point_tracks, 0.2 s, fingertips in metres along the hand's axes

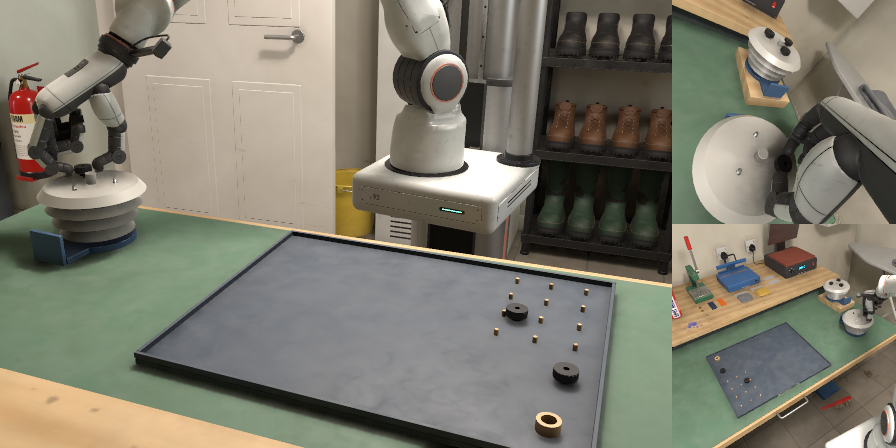R -406 -79 1129, -1 93 37, -87 17 -47, 15, tips 25 40 154, 25 89 157, 9 63 99, -14 58 88, -31 57 80. Base. Camera 1263, 0 -93 -36
0: (71.8, 99.0, 1.085)
1: (92.3, 172.1, 1.137)
2: (69.8, 175.1, 1.121)
3 thumb: (0.025, 0.040, 0.154)
4 index: (0.025, 0.089, 0.157)
5 middle: (0.009, 0.063, 0.099)
6 ring: (-0.014, 0.058, 0.088)
7 little: (-0.031, 0.057, 0.080)
base: (0.000, 0.000, 0.000)

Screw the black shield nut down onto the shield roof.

0: (71.7, 98.8, 1.085)
1: (90.9, 172.1, 1.136)
2: (70.9, 174.7, 1.122)
3 thumb: (0.010, 0.044, 0.154)
4 index: (0.039, 0.085, 0.157)
7 little: (-0.030, 0.057, 0.080)
